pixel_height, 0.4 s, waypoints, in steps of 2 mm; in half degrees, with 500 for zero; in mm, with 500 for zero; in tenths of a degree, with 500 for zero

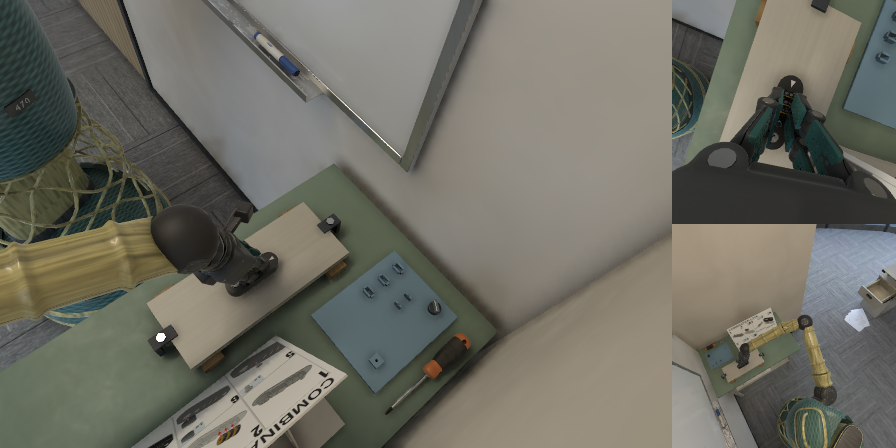R -80 727 316, 27 93 26, 70 0 -71, 14. Base. Camera 1595, 8 87 49, 100 -10 0

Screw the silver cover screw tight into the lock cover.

R244261434500420500500 B500500500
